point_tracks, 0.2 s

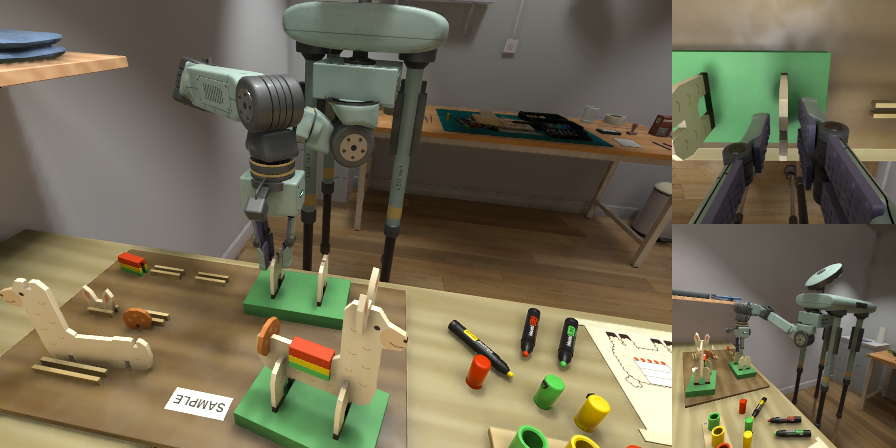R -99 53 571, -5 86 51, -99 -13 11, 22. Base. Camera 1251, 5 -86 -51
0: (272.9, 189.5, 0.509)
1: (288.0, 256.2, 0.569)
2: (263.7, 252.7, 0.573)
base: (0.000, 0.000, 0.000)

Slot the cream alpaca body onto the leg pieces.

0: (268.3, 170.2, 0.490)
1: (297.0, 242.4, 0.548)
2: (247.7, 236.3, 0.556)
